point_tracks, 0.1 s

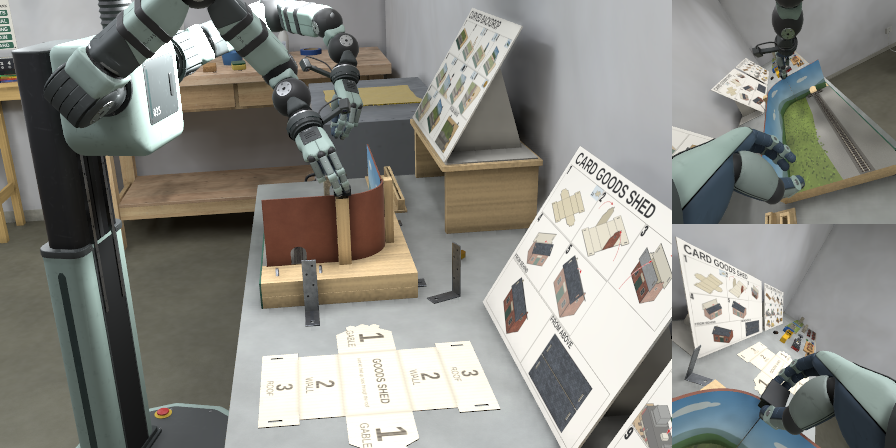R 8 -63 1315, 41 90 14, 6 13 -99, 26, tips 13 17 104, 20 56 105, 5 56 105, -9 37 47. L 3 -200 1670, -23 95 23, -39 -30 87, 16, tips 13 -25 105, 20 -54 105, 5 -54 106, -8 -33 55. Base. Camera 590, -5 -94 -35
0: (311.1, 122.0, 1.298)
1: (339.1, 185.1, 1.338)
2: (340.8, 187.2, 1.293)
3: (0.013, 0.017, 0.104)
4: (0.020, 0.056, 0.105)
5: (0.005, 0.056, 0.105)
6: (-0.009, 0.037, 0.047)
10: (349.3, 77.1, 1.643)
11: (333.1, 129.7, 1.686)
12: (339.7, 133.0, 1.655)
13: (0.013, -0.025, 0.105)
14: (0.020, -0.054, 0.105)
15: (0.005, -0.054, 0.106)
16: (-0.008, -0.033, 0.055)
base: (0.000, 0.000, 0.000)

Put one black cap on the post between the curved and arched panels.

0: (310.7, 124.0, 1.298)
1: (338.9, 187.4, 1.330)
2: (340.0, 188.9, 1.300)
3: (0.014, 0.026, 0.102)
4: (0.019, 0.051, 0.104)
5: (0.005, 0.052, 0.104)
10: (349.0, 77.1, 1.643)
11: (333.0, 129.8, 1.686)
12: (339.5, 133.1, 1.655)
14: (0.020, -0.053, 0.105)
